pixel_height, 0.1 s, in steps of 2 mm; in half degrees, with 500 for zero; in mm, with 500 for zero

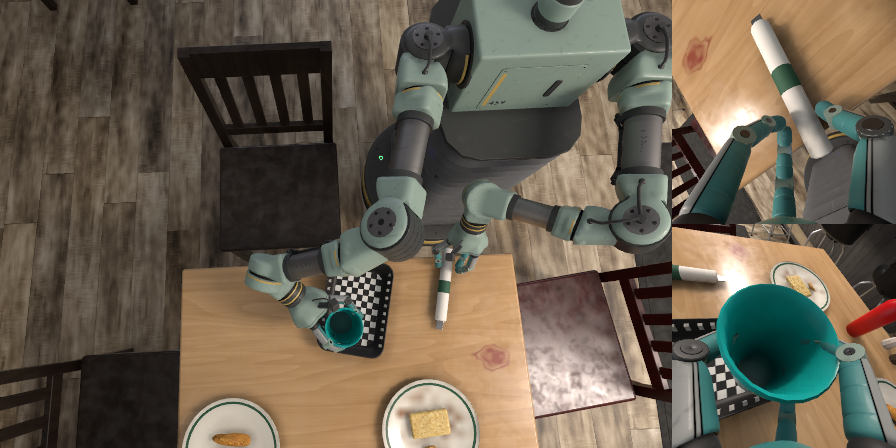R 9 964 -53, 64 55 -54, -68 6 -74, 66, tips 0 -58 148, 24 16 147, -27 23 151. L 316 1066 112, -2 85 -53, -98 9 17, 25, tips 0 48 147, 7 -2 148, -6 -3 148. Camera 1865, 0 98 21, 100 0 0

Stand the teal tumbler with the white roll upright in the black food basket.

R340333451500500500485t500532497i490479493m511476494 L453265390500500500483t500495500i497500499m503501499
